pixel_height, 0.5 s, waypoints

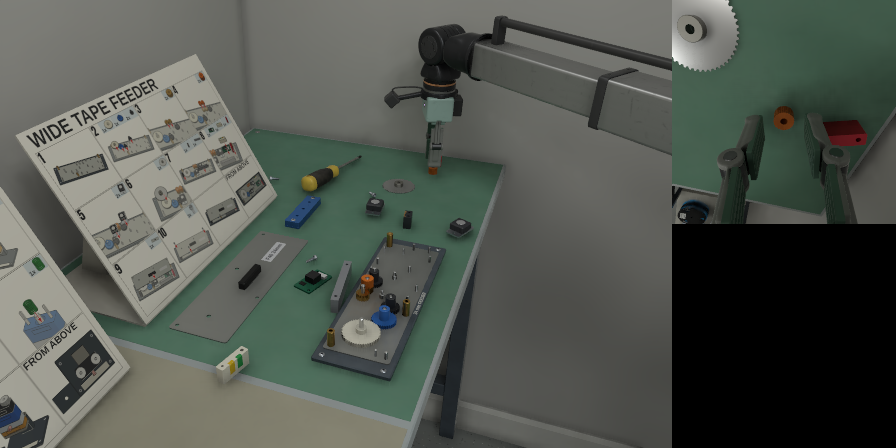R 201 521 1189, -1 100 0, 0 0 100, 33. Base. Camera 561, 0 50 87, 100 0 0

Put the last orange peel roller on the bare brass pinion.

R431164018
